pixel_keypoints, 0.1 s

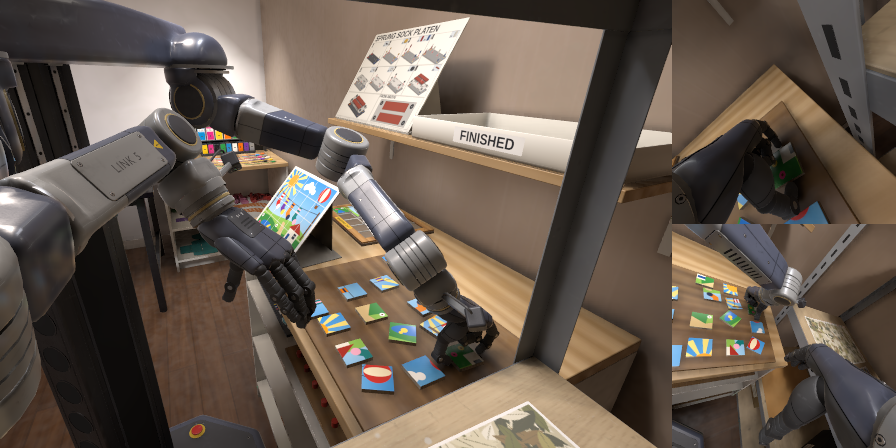R -94 106 478, -1 92 39, 97 11 -23, 96, tips 15 -12 123, 21 106 124, 4 106 125, -13 107 122, -28 104 102. L 222 234 607, -1 92 39, -93 13 -35, 36, tips 15 -12 112, 15 -82 113, 6 -44 74, -10 -40 66, -21 -39 59. Base. Camera 458, 1 -92 -39

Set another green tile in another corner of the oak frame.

R425493500 L637613501613704502637692499t501497496i501504495m500500500r500500500l500500500 B500500500
